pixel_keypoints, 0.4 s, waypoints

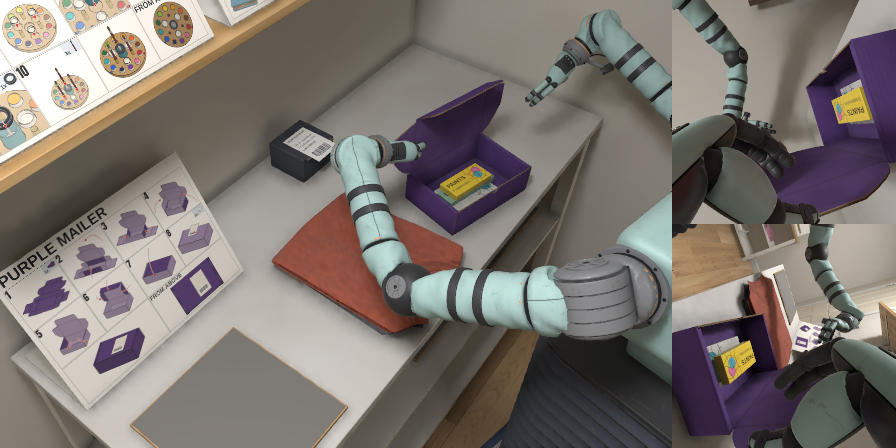R 470 -296 1593, -46 52 72, -58 44 -68, 39, tips 12 14 104, 18 65 105, 3 65 105. L 140 -157 1447, 5 -20 98, -100 7 7, 36, tips 13 -15 105, 18 -63 105, 3 -64 105. Base. Camera 1140, 0 -69 -72

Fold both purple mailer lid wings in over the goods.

R733256509691291505686307499t500500500i500499500m500499500 L567398500549391500579388500t500500500i500500500m500500500 B500501500
